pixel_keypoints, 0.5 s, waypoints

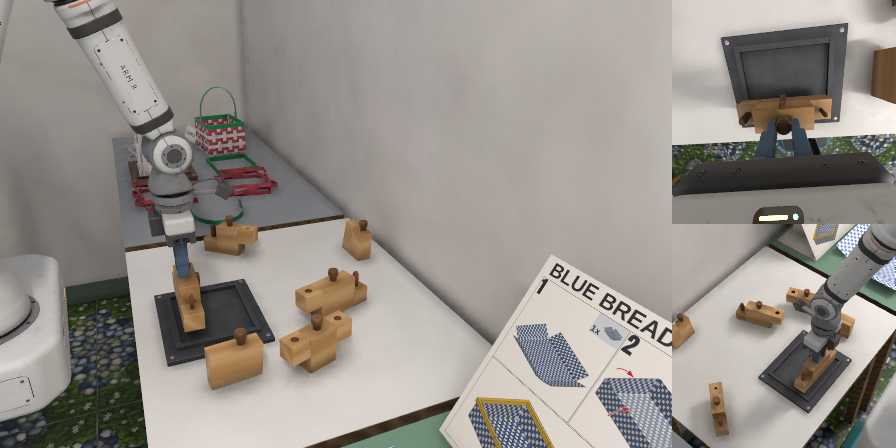R -282 79 932, -2 90 44, 40 41 -82, 19. Camera 579, 2 -91 -41

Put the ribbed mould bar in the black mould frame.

R337483497343566493345578501
